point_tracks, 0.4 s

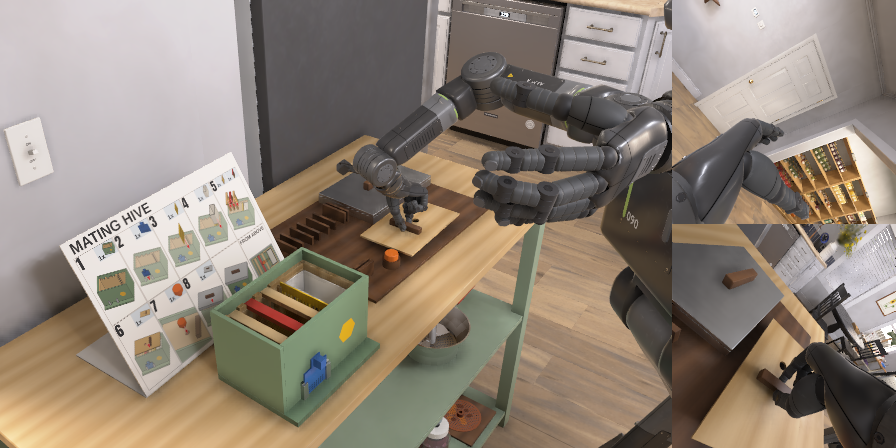R 161 -3 1579, 16 87 47, 59 -46 66, 3, tips 15 34 124, 16 59 125, 7 44 70, -10 40 62, -21 39 56. L 130 -78 538, -97 -24 9, 23 -65 73, 96, tips 15 12 123, 21 -106 124, 4 -106 125, -13 -107 122, -28 -104 102. Camera 889, 0 -85 -53
0: (398.8, 175.0, 1.523)
1: (402.1, 224.1, 1.572)
2: (407.3, 219.5, 1.587)
3: (0.015, 0.034, 0.124)
4: (0.016, 0.059, 0.125)
5: (0.007, 0.044, 0.070)
6: (-0.010, 0.040, 0.062)
7: (-0.021, 0.039, 0.056)
10: (653.7, 159.1, 0.527)
11: (503.3, 87.3, 0.580)
12: (495.4, 167.7, 0.495)
13: (0.015, 0.012, 0.123)
14: (0.021, -0.106, 0.124)
15: (0.004, -0.106, 0.125)
16: (-0.013, -0.107, 0.122)
17: (-0.028, -0.104, 0.102)

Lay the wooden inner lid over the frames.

0: (396.4, 160.3, 1.487)
1: (401.3, 209.8, 1.540)
2: (403.5, 205.3, 1.556)
3: (0.017, 0.051, 0.119)
4: (0.018, 0.042, 0.119)
5: (0.007, 0.044, 0.065)
6: (-0.010, 0.040, 0.058)
7: (-0.021, 0.039, 0.053)
10: (655.2, 159.3, 0.526)
11: (504.6, 87.4, 0.579)
12: (496.9, 168.1, 0.495)
